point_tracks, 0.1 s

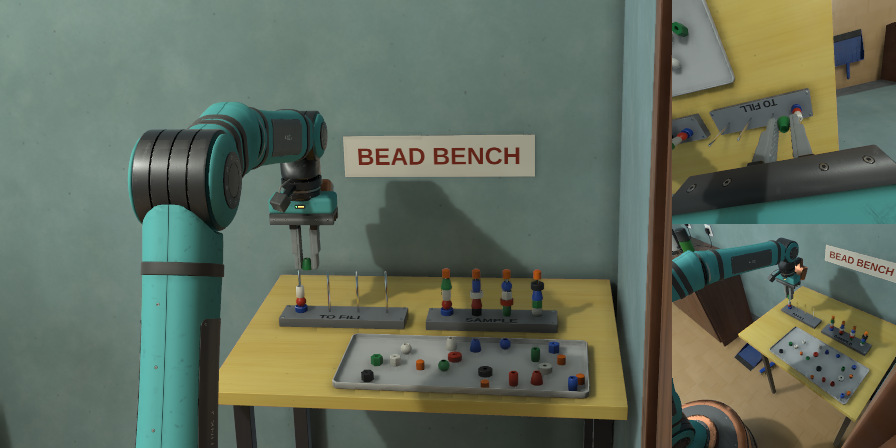R -50 65 1905, 6 95 31, -98 0 19, 17. Camera 757, -5 -95 -30
0: (301.5, 194.0, 1.869)
1: (316.6, 260.3, 1.902)
2: (295.7, 260.1, 1.909)

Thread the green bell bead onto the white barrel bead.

0: (293.2, 191.2, 1.891)
1: (306.7, 256.8, 1.925)
2: (288.8, 256.6, 1.931)
